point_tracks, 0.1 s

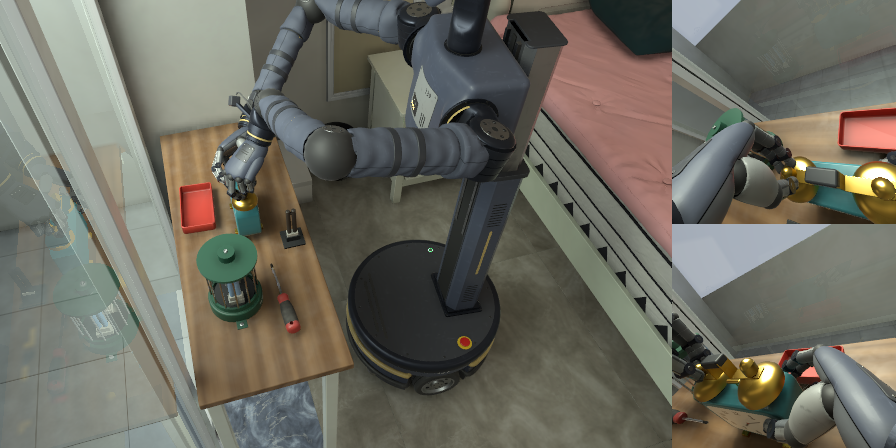R -254 -123 1454, 25 95 -19, -96 21 -19, 52, tips 15 13 124, 24 80 125, 7 80 125, -10 43 56, -22 42 51. L -221 -80 1331, -1 64 77, 63 -59 50, 9, tips 16 -34 125, 24 -58 126, 6 -58 126, -10 -41 62, -21 -40 56. Base. Camera 1124, 1 -64 -77
0: (227.1, 132.7, 1.477)
1: (250.6, 172.6, 1.461)
2: (223.0, 178.1, 1.448)
3: (0.015, 0.013, 0.124)
4: (0.024, 0.080, 0.125)
5: (0.007, 0.080, 0.125)
6: (-0.010, 0.043, 0.056)
7: (-0.022, 0.042, 0.051)
10: (235.3, 151.9, 1.239)
11: (246.1, 185.9, 1.338)
12: (237.4, 192.8, 1.323)
13: (0.016, -0.034, 0.125)
14: (0.024, -0.058, 0.126)
15: (0.006, -0.058, 0.126)
16: (-0.010, -0.041, 0.062)
17: (-0.021, -0.040, 0.056)
base: (0.000, 0.000, 0.000)

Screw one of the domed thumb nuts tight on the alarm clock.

0: (227.0, 132.9, 1.478)
1: (247.8, 173.4, 1.461)
2: (225.7, 177.7, 1.450)
3: (0.015, 0.043, 0.117)
4: (0.023, 0.066, 0.123)
5: (0.005, 0.065, 0.122)
10: (235.2, 151.9, 1.239)
11: (245.7, 188.0, 1.334)
12: (237.7, 190.7, 1.328)
13: (0.015, -0.044, 0.122)
14: (0.023, -0.053, 0.124)
15: (0.006, -0.054, 0.124)
16: (-0.010, -0.041, 0.059)
17: (-0.021, -0.040, 0.054)
